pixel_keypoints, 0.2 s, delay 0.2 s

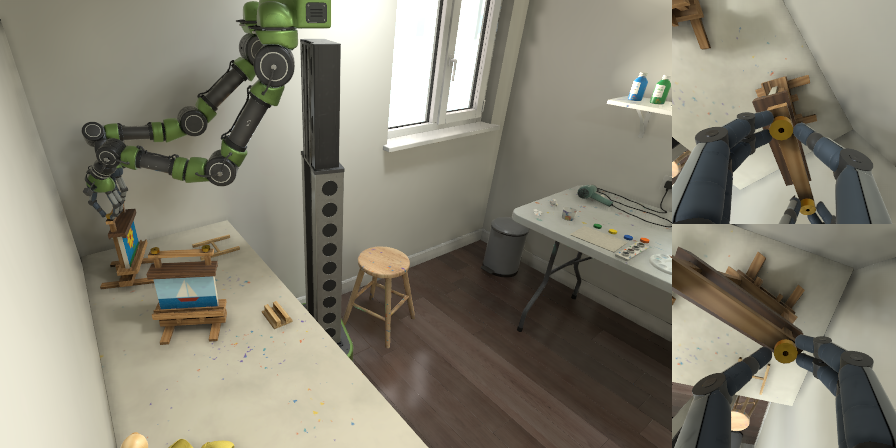R -820 -105 1556, -2 88 47, -81 -29 51, 25, tips 0 -22 145, 12 21 146, -12 20 147. L -790 -36 1430, -2 88 47, -99 -8 11, 22, tips 0 19 145, 12 -20 146, -12 -20 146. Base. Camera 955, 1 -88 -47

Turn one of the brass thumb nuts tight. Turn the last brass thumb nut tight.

R277413500288460499280455502t500500500i500500500m500500500 L265435500267482500280484499t500503501i500500500m500499500 B500500500
